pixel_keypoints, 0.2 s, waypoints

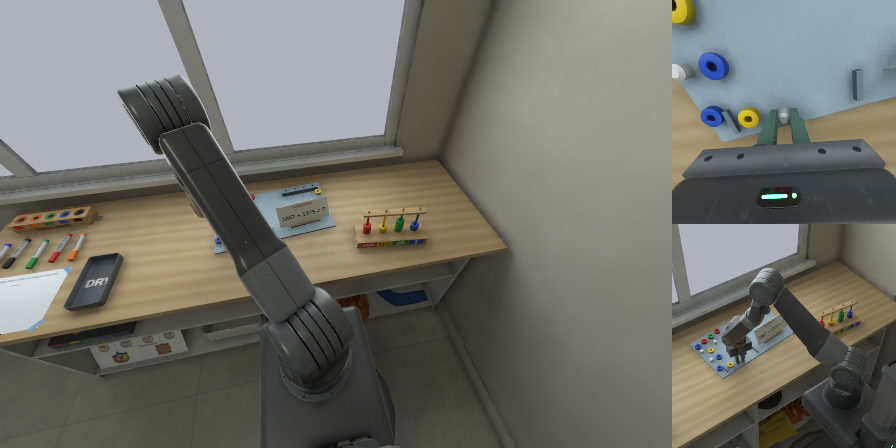R -334 56 932, 0 65 76, 100 -7 5, 17. Base. Head -11 49. Camera 764, 0 -66 -75

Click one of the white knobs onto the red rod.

R400483487407517488412516487 B500500500 E501500
